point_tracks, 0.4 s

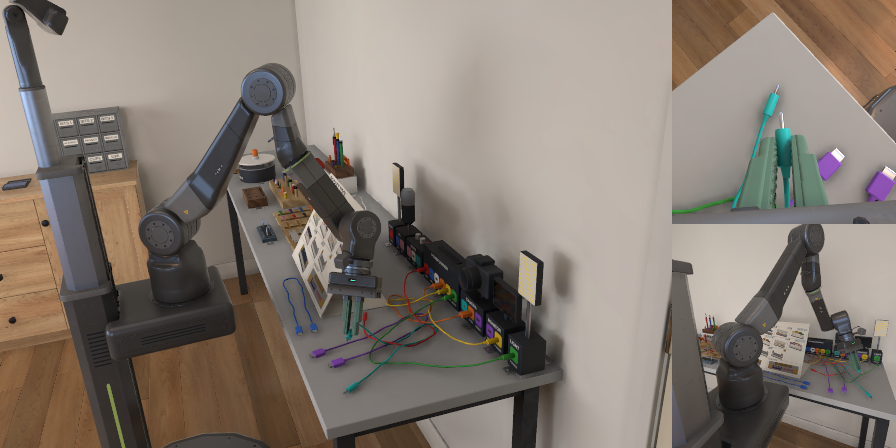R 32 230 1331, -10 99 -9, -94 -6 34, 10. Base. Camera 1619, -7 -93 -37
0: (355.1, 273.4, 1.341)
1: (356.4, 329.0, 1.326)
2: (343.3, 327.3, 1.336)
base: (0.000, 0.000, 0.000)

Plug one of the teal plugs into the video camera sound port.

0: (362.7, 257.8, 1.366)
1: (376.6, 309.4, 1.368)
2: (368.3, 311.3, 1.363)
